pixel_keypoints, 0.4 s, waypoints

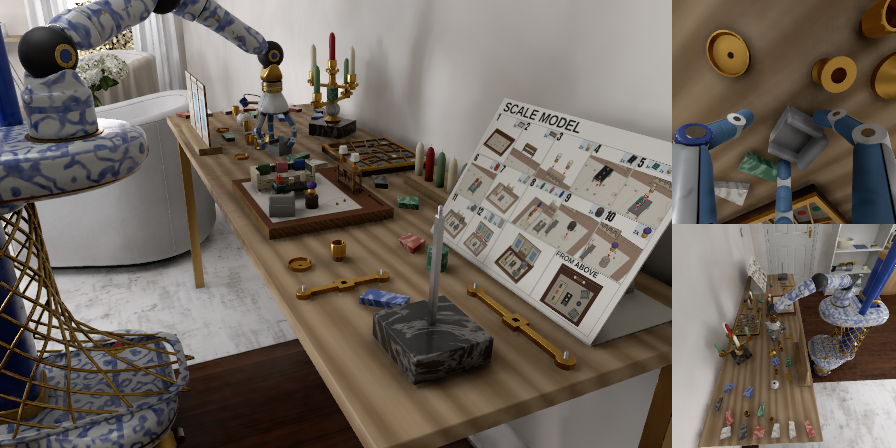R -182 -245 1628, 1 92 40, 68 -30 67, 76, tips 0 -46 147, 39 23 146, -40 23 147. Base. Camera 1231, 0 -92 -40

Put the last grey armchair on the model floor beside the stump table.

R436316500427380502449372498t500501500i493496500m507496500 B500500500
